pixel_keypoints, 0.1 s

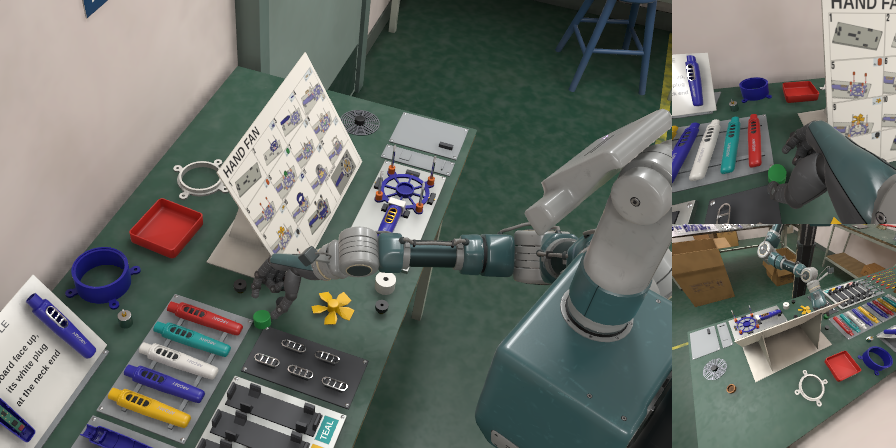R -131 147 1459, -49 81 31, -63 -58 52, 29, tips 15 16 124, 15 77 125, 6 43 75, -10 40 67, -22 39 60. Base. Camera 1963, 5 -69 -72

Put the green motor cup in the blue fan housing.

R458540505436629504422609502t500500500i500500500m500500500r500500500l501500500 B500500500
